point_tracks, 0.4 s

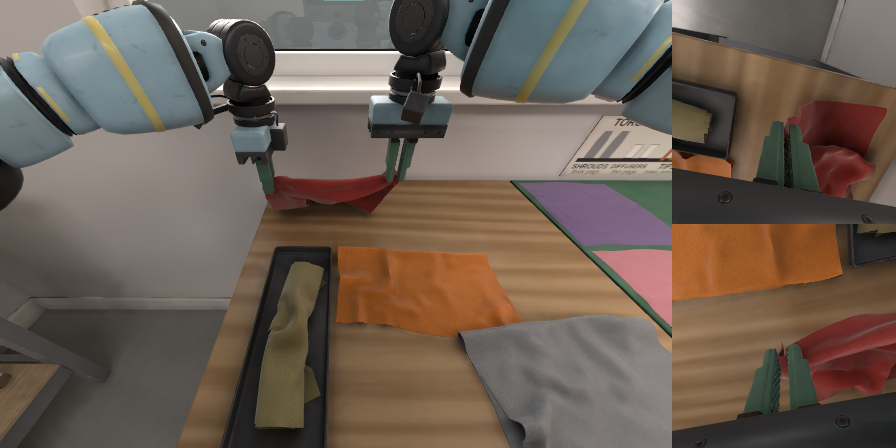R 107 -91 415, -1 74 68, -100 1 -2, 10. L -129 -75 450, -1 74 67, 0 -67 74, 4. Base. Head 0 42. Camera 1147, 0 -74 -67
0: (409.6, 99.0, 0.334)
1: (402.7, 172.5, 0.416)
2: (386.2, 172.6, 0.415)
10: (254.6, 120.3, 0.370)
11: (269.8, 181.2, 0.459)
12: (267.2, 187.8, 0.442)
base: (0.000, 0.000, 0.000)
head: (-0.002, 0.733)

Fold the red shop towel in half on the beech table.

0: (421.0, 54.2, 0.296)
1: (409.5, 144.8, 0.377)
2: (394.2, 144.8, 0.377)
10: (246.5, 87.0, 0.333)
11: (264.5, 160.8, 0.421)
12: (262.0, 166.1, 0.406)
